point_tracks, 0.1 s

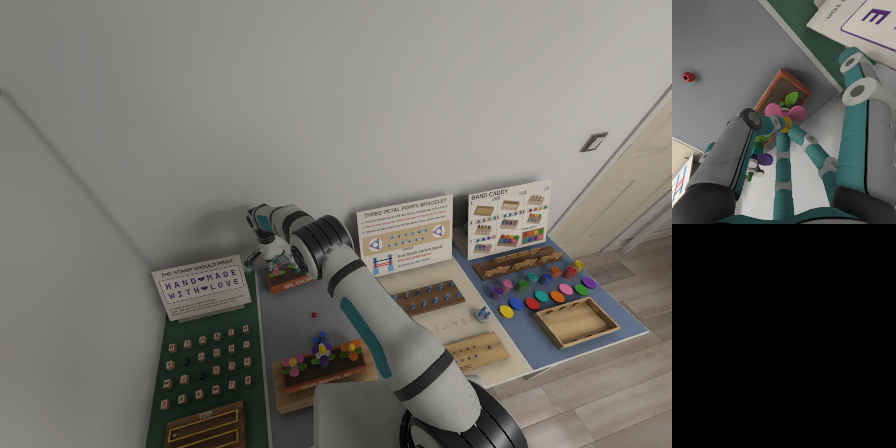R -236 151 1046, 0 69 72, -7 -72 69, 8, tips 0 -11 144, 92 -30 143, 8 11 146, -7 9 145, -93 -30 144. Base. Camera 1009, 0 -69 -73
0: (267.4, 242.7, 0.959)
1: (272.7, 265.9, 1.036)
2: (273.4, 259.8, 1.055)
3: (0.000, -0.011, 0.144)
4: (0.092, -0.030, 0.143)
5: (0.008, 0.011, 0.146)
6: (-0.007, 0.009, 0.145)
7: (-0.093, -0.030, 0.144)
base: (0.000, 0.000, 0.000)

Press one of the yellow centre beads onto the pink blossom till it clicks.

0: (267.3, 242.8, 0.959)
1: (272.7, 265.5, 1.038)
2: (273.3, 260.4, 1.054)
3: (0.000, 0.010, 0.129)
4: (0.091, -0.030, 0.144)
5: (-0.005, -0.007, 0.131)
6: (0.007, -0.008, 0.131)
7: (-0.091, -0.029, 0.145)
